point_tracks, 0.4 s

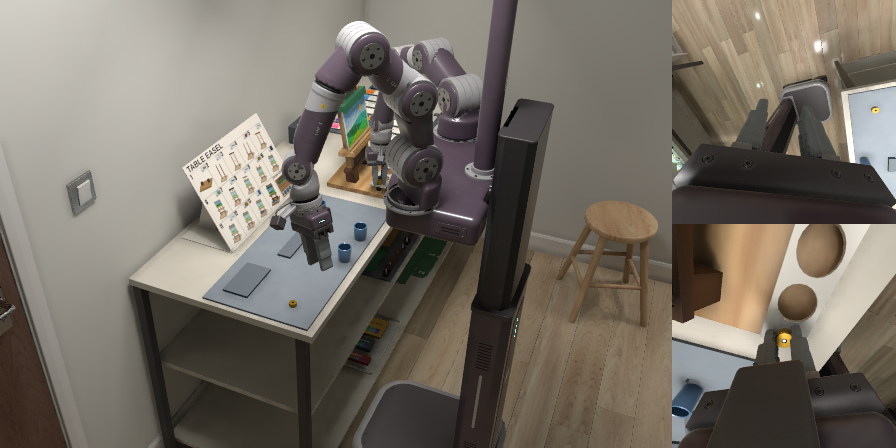R 148 -149 2478, 0 83 56, 99 -7 11, 19. L -36 81 1588, 19 90 38, -57 -21 79, 40. Base. Camera 2112, 0 -83 -56
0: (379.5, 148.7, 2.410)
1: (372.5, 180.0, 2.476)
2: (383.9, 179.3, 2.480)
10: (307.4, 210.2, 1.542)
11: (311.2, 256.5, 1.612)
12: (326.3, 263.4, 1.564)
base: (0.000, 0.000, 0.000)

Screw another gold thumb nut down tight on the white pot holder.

0: (379.6, 148.5, 2.412)
1: (374.6, 178.1, 2.486)
2: (381.8, 180.8, 2.472)
10: (307.6, 210.1, 1.542)
11: (311.3, 256.4, 1.612)
12: (326.4, 263.3, 1.564)
